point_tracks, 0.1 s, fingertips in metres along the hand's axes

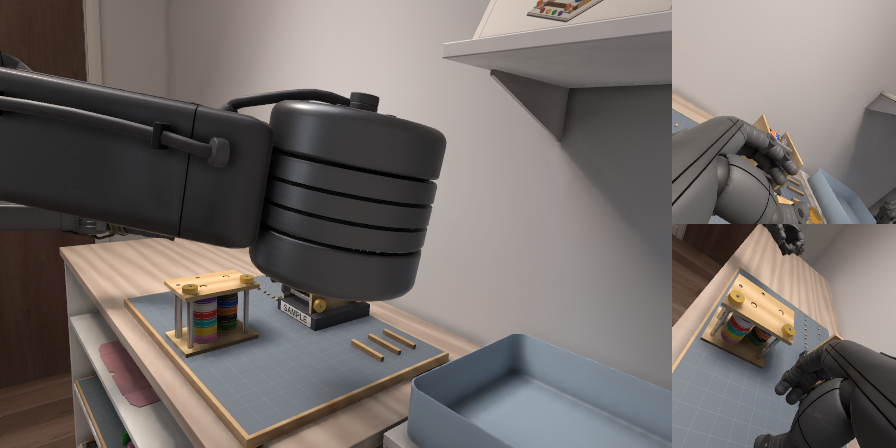R -79 82 646, -6 98 20, -37 -21 91, 37, tips 13 15 105, 17 64 105, 3 64 105, -11 64 102, -23 66 91. L -328 1 894, 70 22 -68, -71 10 -70, 23, tips 13 -22 104, 20 -57 106, 5 -57 105, -8 -34 56, -18 -33 50. Base. Camera 401, 6 -98 -20
0: (284.0, 197.7, 0.622)
1: (285.8, 285.8, 0.620)
2: (275.9, 273.2, 0.672)
3 thumb: (0.013, 0.015, 0.105)
4 index: (0.017, 0.064, 0.105)
5 middle: (0.003, 0.064, 0.105)
6 ring: (-0.011, 0.064, 0.102)
7 little: (-0.023, 0.066, 0.091)
10: (147.9, 211.2, 0.976)
11: (161.9, 224.4, 0.880)
12: (182.5, 222.3, 0.909)
13 thumb: (0.013, -0.022, 0.104)
14 index: (0.020, -0.057, 0.106)
15 middle: (0.005, -0.057, 0.105)
16 ring: (-0.008, -0.034, 0.056)
17 little: (-0.018, -0.033, 0.050)
base: (0.000, 0.000, 0.000)

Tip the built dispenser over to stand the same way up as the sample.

0: (299.3, 199.1, 0.612)
1: (299.5, 288.8, 0.608)
2: (293.5, 275.7, 0.662)
3 thumb: (0.013, 0.014, 0.105)
10: (147.5, 211.4, 0.976)
11: (161.8, 224.1, 0.880)
12: (182.2, 221.9, 0.910)
14 index: (0.020, -0.057, 0.105)
15 middle: (0.006, -0.057, 0.106)
16 ring: (-0.009, -0.034, 0.056)
17 little: (-0.017, -0.033, 0.050)
